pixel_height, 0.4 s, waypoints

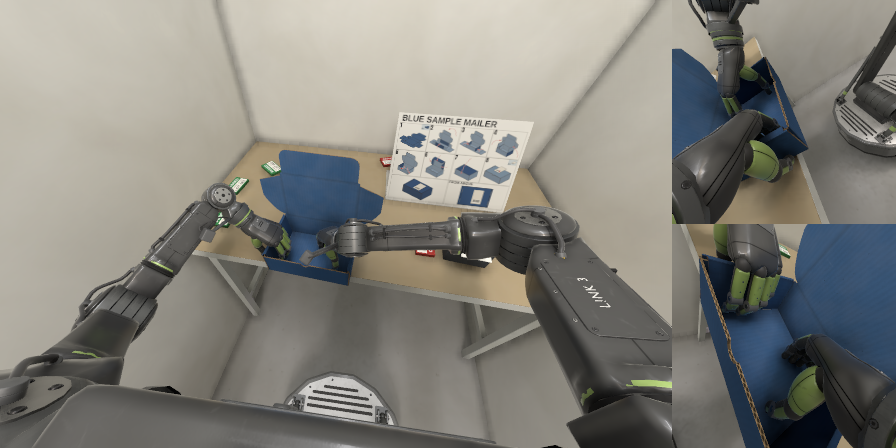R -23 568 373, -1 100 0, -44 -1 90, 70, tips 15 3 124, 21 89 125, 4 89 124, -12 90 122, -28 92 108. L -187 565 367, 1 100 -8, -99 3 16, 19, tips 15 -36 123, 21 -70 125, 4 -70 125, -12 -70 122, -28 -71 109. Base. Head 7 49. Camera 585, 0 75 66, 100 0 0

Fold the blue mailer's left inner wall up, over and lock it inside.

R328259000498499499498t500502500i500499501m501498501r500499500l499501500 L272256019500500500501t500500500i500506499m500503500r500502500l500506500 B500500500 E501500
